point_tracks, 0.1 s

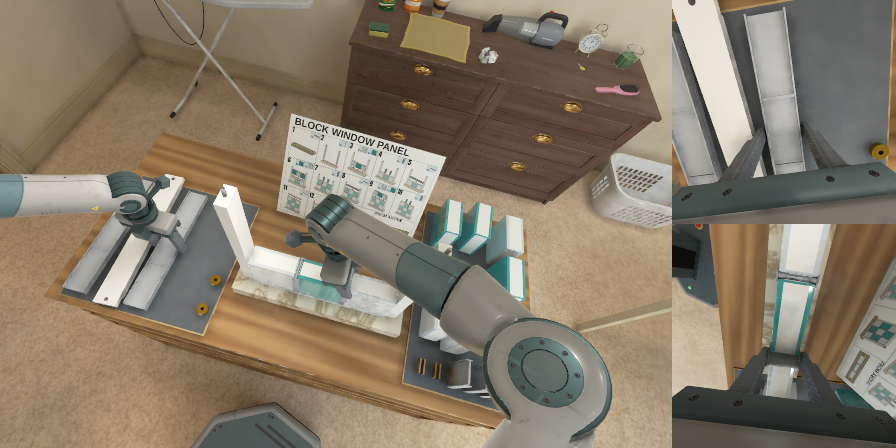R 31 132 751, 15 53 83, 25 -84 49, 56. L -465 58 897, -10 48 87, 96 26 -3, 69. Base. Camera 878, 10 -48 -87
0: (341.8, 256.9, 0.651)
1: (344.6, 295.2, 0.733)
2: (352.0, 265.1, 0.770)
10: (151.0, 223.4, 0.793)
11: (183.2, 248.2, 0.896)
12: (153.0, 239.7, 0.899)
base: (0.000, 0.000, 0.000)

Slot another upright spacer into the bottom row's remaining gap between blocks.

0: (340.4, 261.8, 0.674)
1: (343.7, 296.3, 0.758)
2: (350.0, 270.7, 0.790)
